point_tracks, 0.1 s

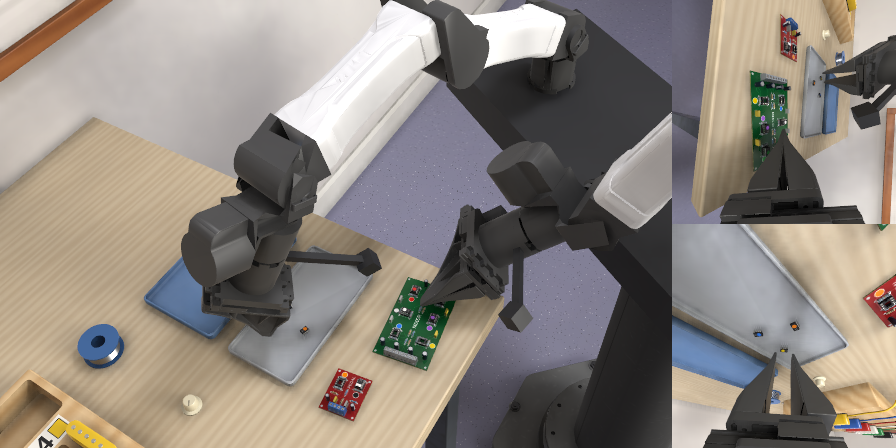R -84 121 891, -33 65 68, 12 75 -65, 20. L 113 92 889, -74 39 54, -65 -61 -44, 0. Camera 771, -10 -65 -76
0: (295.2, 261.7, 0.809)
1: (265.9, 308.3, 0.904)
2: (267.9, 335.4, 0.878)
10: (513.1, 262.8, 0.823)
11: (422.6, 293.6, 0.884)
12: (432.3, 302.9, 0.893)

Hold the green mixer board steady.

0: (296.6, 264.8, 0.814)
1: (267.9, 310.4, 0.910)
2: (269.7, 337.4, 0.884)
10: (512.6, 264.4, 0.826)
11: (422.4, 295.0, 0.887)
12: (432.1, 304.2, 0.896)
